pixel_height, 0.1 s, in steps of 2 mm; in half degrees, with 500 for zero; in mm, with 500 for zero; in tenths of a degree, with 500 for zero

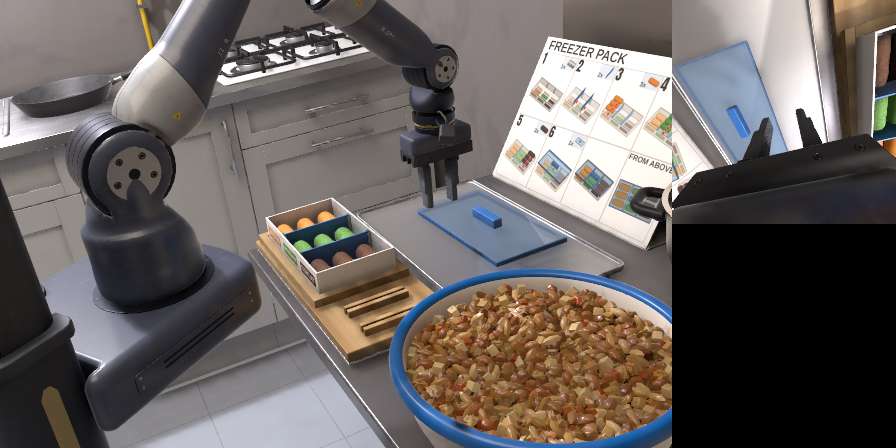R 110 487 1088, -1 100 0, -92 -1 -40, 36. Base. Camera 1347, -6 43 90, 99 14 0

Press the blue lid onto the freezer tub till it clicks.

R468185428500500499500 B500500500
